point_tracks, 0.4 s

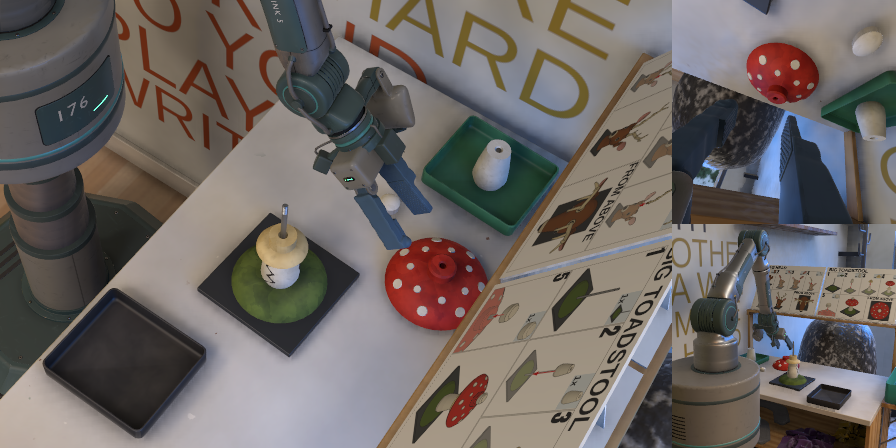R 113 -21 1429, 58 66 49, 41 -75 52, 56. Camera 1317, 8 -54 -84
0: (368.2, 148.3, 1.370)
1: (406.0, 228.4, 1.409)
2: (426.4, 187.9, 1.449)

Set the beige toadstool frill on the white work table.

0: (321.5, 88.4, 1.292)
1: (360.3, 176.3, 1.331)
2: (384.8, 135.7, 1.370)
